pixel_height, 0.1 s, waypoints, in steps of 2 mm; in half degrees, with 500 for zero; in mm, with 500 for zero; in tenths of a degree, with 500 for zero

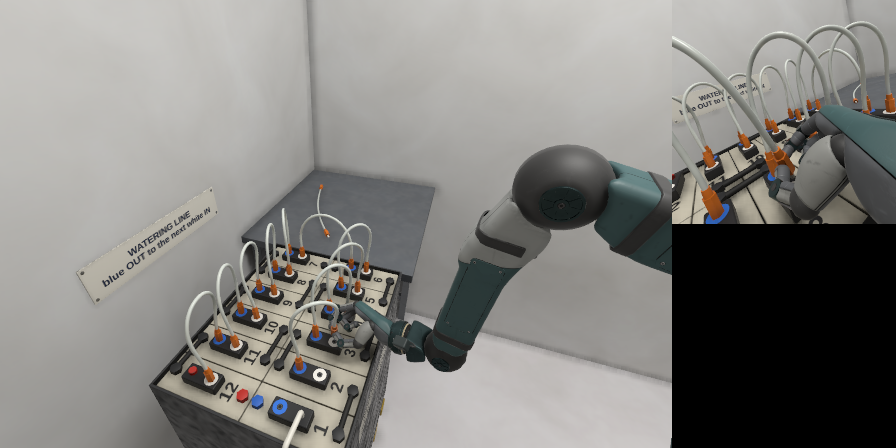R -18 566 452, -90 42 -11, -22 -21 95, 1, tips 15 35 106, 19 56 110, 6 45 62. Base. Camera 1479, 0 54 84, 100 1 0

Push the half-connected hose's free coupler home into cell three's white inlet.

R330332456499500499499t503521485i507471474m500499501 B500500500
